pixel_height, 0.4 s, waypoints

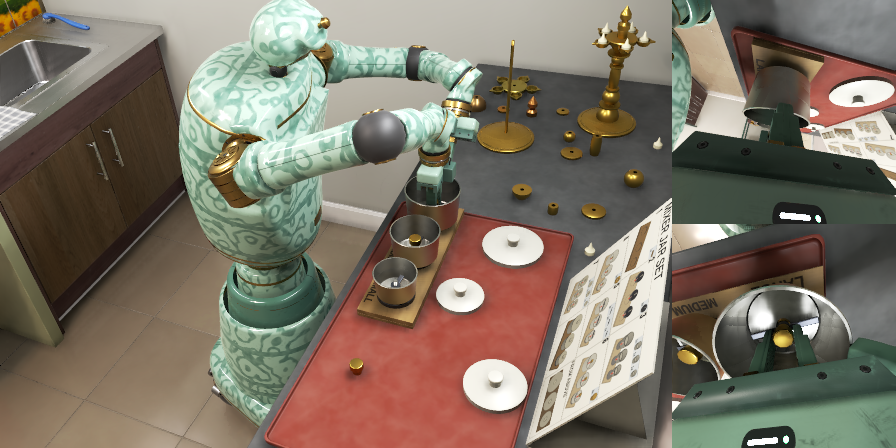R 137 985 1245, 0 100 -2, 38 2 92, 26. L 165 935 1309, -27 75 -60, 91 0 -41, 0. Base. Camera 1061, -6 63 77, 100 9 0

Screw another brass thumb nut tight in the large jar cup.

R433203075501529500474 L442169123500500500500 B500500500
